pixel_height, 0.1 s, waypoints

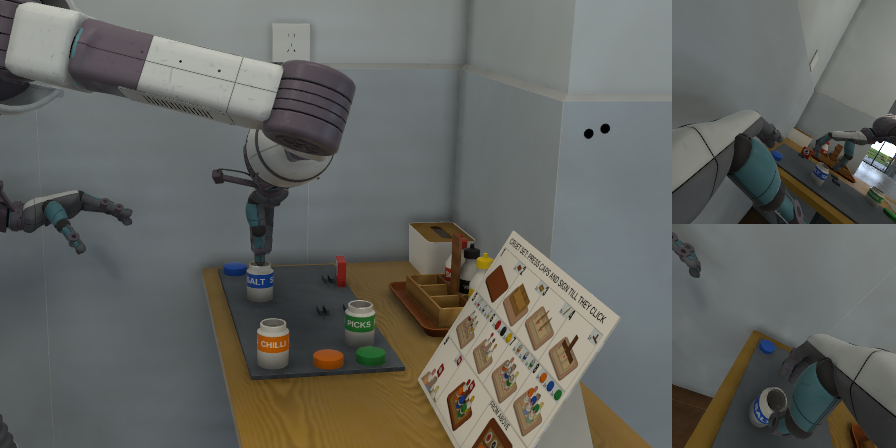R -141 558 1934, 0 100 5, -3 -5 100, 59, tips 21 18 153, 34 98 154, 9 98 154. L -477 536 1982, 85 38 -37, -49 29 -82, 119, tips 21 14 152, 30 -130 154, 6 -130 154. Base. Camera 672, 1 25 97, 100 -2 0

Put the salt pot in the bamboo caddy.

R258262088500501501489t500506500i500493500m500493500 L101229136501501500500i500500500m500500500 B500501500
